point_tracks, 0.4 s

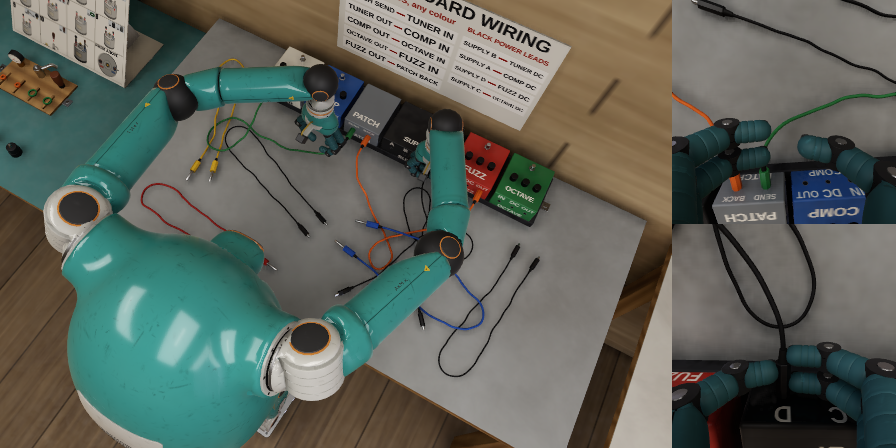R 228 -120 1404, -2 38 93, -90 -40 14, 5, tips 0 -13 128, 12 9 130, -12 10 130. L -41 -193 1343, -4 40 92, -81 -56 20, 20, tips 0 19 130, 12 -18 131, -12 -18 131. Base. Camera 2087, 4 -40 -91
0: (434.7, 151.5, 1.293)
1: (430.5, 177.1, 1.402)
2: (421.2, 173.2, 1.406)
3: (0.000, -0.013, 0.128)
4: (0.012, 0.009, 0.130)
5: (-0.012, 0.010, 0.130)
10: (318.9, 114.1, 1.233)
11: (311.5, 138.4, 1.347)
12: (324.7, 147.1, 1.339)
13: (0.000, 0.019, 0.130)
14: (0.012, -0.018, 0.131)
15: (-0.012, -0.018, 0.131)
base: (0.000, 0.000, 0.000)

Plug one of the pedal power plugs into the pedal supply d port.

0: (435.2, 151.4, 1.293)
1: (431.9, 177.5, 1.402)
2: (420.4, 172.6, 1.406)
3: (0.000, -0.016, 0.128)
4: (0.012, 0.013, 0.131)
5: (-0.012, 0.014, 0.130)
10: (319.0, 114.1, 1.233)
11: (311.6, 138.5, 1.347)
12: (324.8, 147.2, 1.339)
